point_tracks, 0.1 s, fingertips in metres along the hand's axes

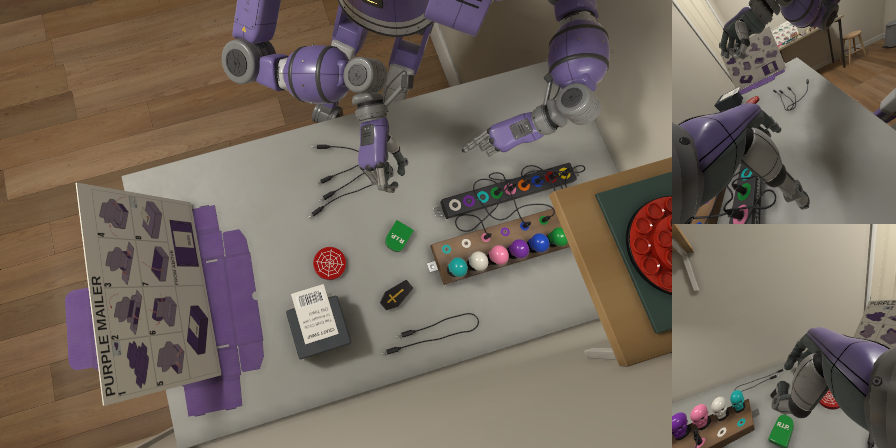R 131 -86 1009, 55 65 53, -43 76 -48, 11, tips 17 29 107, 18 65 108, 6 44 74, -10 40 66. L 360 -197 1174, -17 12 98, 91 -36 21, 70, tips 17 11 124, 15 -105 124, 6 -43 74, -10 -40 66. Base. Camera 1181, 1 -23 -97
0: (368.8, 137.8, 0.946)
1: (401.5, 175.7, 1.017)
2: (395.9, 186.6, 1.002)
3 thumb: (0.017, 0.029, 0.107)
4 index: (0.018, 0.065, 0.108)
5 middle: (0.006, 0.044, 0.074)
6 ring: (-0.010, 0.040, 0.066)
10: (512.7, 124.4, 1.057)
11: (502.0, 134.3, 1.184)
12: (470.0, 146.5, 1.165)
13 thumb: (0.017, 0.011, 0.124)
14 index: (0.015, -0.105, 0.124)
15 middle: (0.006, -0.043, 0.074)
16 ring: (-0.010, -0.040, 0.066)
base: (0.000, 0.000, 0.000)

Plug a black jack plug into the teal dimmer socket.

0: (368.9, 138.0, 0.946)
1: (401.5, 175.9, 1.017)
2: (396.0, 186.6, 1.002)
3 thumb: (0.018, 0.029, 0.106)
5 middle: (0.006, 0.043, 0.073)
10: (512.6, 124.4, 1.057)
11: (501.4, 134.6, 1.183)
12: (470.7, 146.2, 1.166)
13 thumb: (0.015, 0.005, 0.125)
14 index: (0.015, -0.102, 0.125)
